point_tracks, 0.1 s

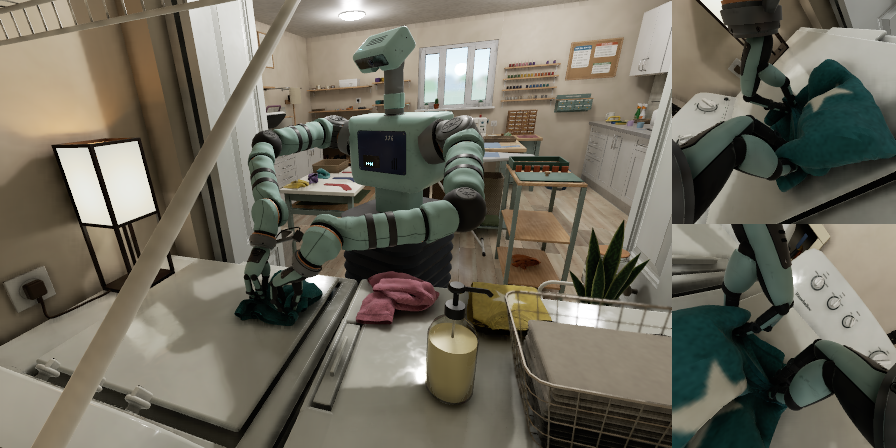R -181 172 784, 5 94 35, -38 34 -86, 0, tips 13 28 104, 18 39 104, 4 39 105. L -104 187 734, 6 93 35, 99 -1 -14, 1, tips 13 -32 105, 19 -45 105, 4 -46 105. Base. Camera 470, -6 -93 -35
0: (252.9, 249.3, 0.743)
1: (262.0, 292.5, 0.793)
2: (257.2, 296.9, 0.776)
3: (0.013, 0.028, 0.104)
4: (0.018, 0.039, 0.104)
5: (0.004, 0.039, 0.105)
10: (282.5, 258.1, 0.692)
11: (293.2, 306.1, 0.733)
12: (284.3, 305.8, 0.736)
13: (0.013, -0.032, 0.105)
14: (0.019, -0.045, 0.105)
15: (0.004, -0.046, 0.105)
base: (0.000, 0.000, 0.000)

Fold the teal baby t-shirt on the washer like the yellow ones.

0: (252.9, 249.3, 0.743)
1: (262.0, 292.5, 0.793)
2: (257.2, 296.8, 0.776)
3: (0.016, 0.052, 0.094)
4: (0.015, 0.023, 0.097)
5: (0.004, 0.030, 0.100)
10: (282.4, 258.5, 0.692)
11: (293.9, 306.4, 0.733)
12: (283.6, 306.1, 0.736)
13: (0.013, -0.028, 0.104)
14: (0.018, -0.052, 0.105)
15: (0.004, -0.054, 0.105)
